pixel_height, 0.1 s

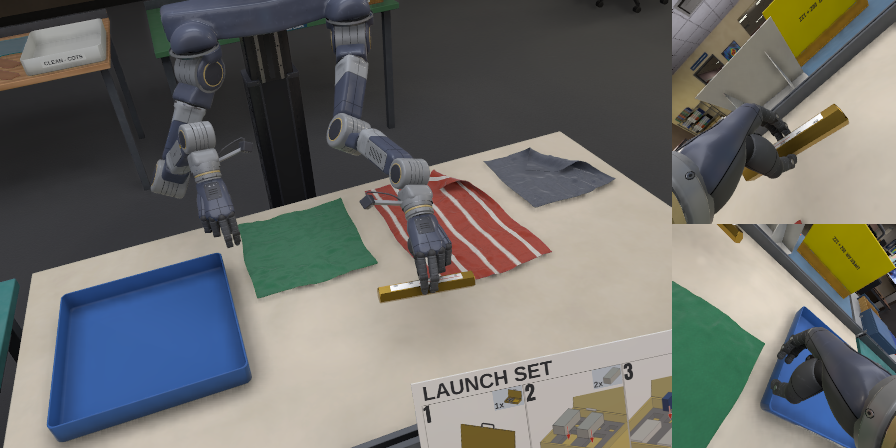R -324 789 1026, 0 100 0, 31 0 -95, 34, tips 15 23 124, 24 71 125, 6 72 125, -10 40 66, -21 39 59. L 104 813 843, 5 94 -34, -14 34 93, 26, tips 15 -25 124, 23 -66 125, 6 -66 125, -10 -42 56, -22 -42 51. Base. Camera 916, -6 60 79, 100 10 0

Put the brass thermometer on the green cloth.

R230234127500500500501t500500500i500501500m500500500r500500500l500500500 L422281103500499500485t502481494i500510497m500510496r499499500l500500500 B500500500
